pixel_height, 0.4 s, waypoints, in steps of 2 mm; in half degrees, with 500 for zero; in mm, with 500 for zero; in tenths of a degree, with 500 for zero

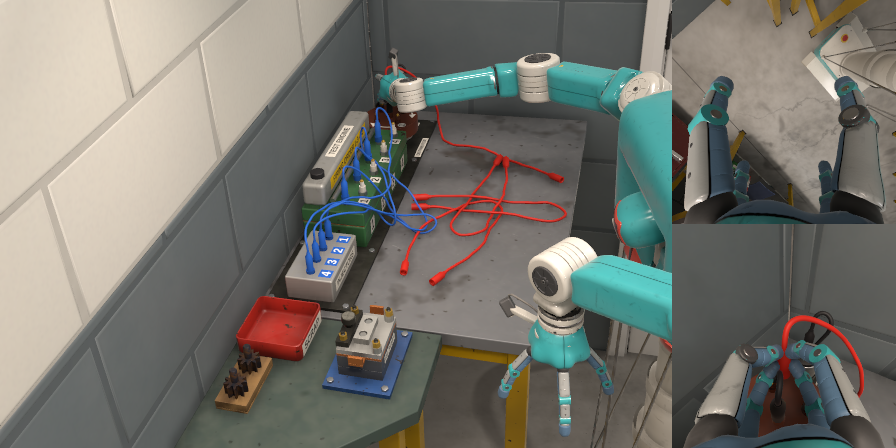R 49 918 2009, -22 28 93, 74 68 -3, 12, tips 0 -10 122, 10 0 122, 0 16 124, -15 0 124. L 235 897 889, 1 100 1, 4 -1 100, 126, tips 0 73 123, 73 0 123, 0 -73 123, -73 0 123. Base. Camera 1881, -5 55 83, 100 9 0

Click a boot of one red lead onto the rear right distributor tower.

R386085480500500500488t500513493i481500488m500475485r524500486 L555388492
